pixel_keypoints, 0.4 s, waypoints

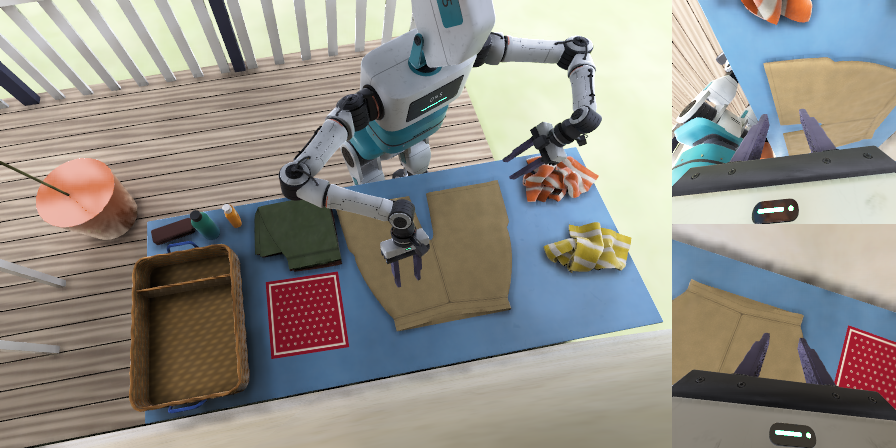R 218 166 1132, 18 74 65, -94 32 -11, 53. L 596 -192 1264, -44 40 80, 17 91 -37, 57. Base. Camera 1296, -3 -37 -93

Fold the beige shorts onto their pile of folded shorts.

R615548529628582522607597521 L699394529 B500500500
